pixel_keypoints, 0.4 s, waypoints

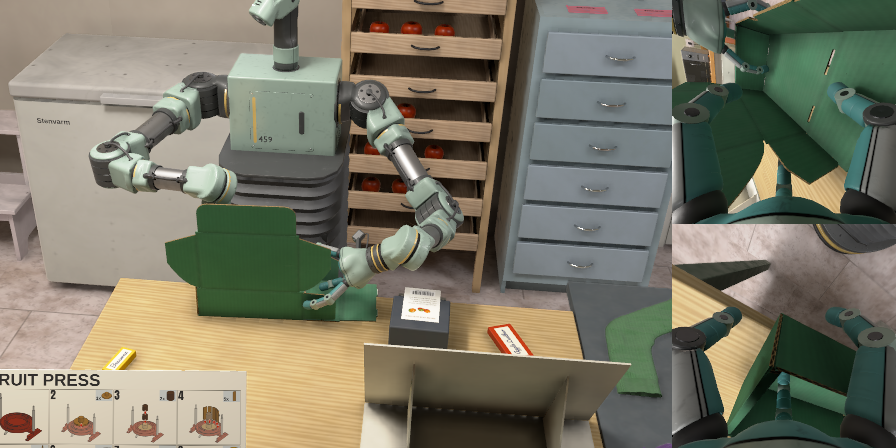R -277 123 1971, -7 88 48, 99 11 -4, 105, tips 0 -60 147, 51 30 147, -53 31 146. L -53 127 1871, -87 33 38, 45 20 87, 105, tips 0 61 147, 52 -30 147, -52 -30 147. Base. Camera 1938, 2 -86 -51

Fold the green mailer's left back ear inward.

R380519502355579505402589506t500500500i500500500m509496503 L540553498500551505477583492t500511500i511494500m490494500 B500500500
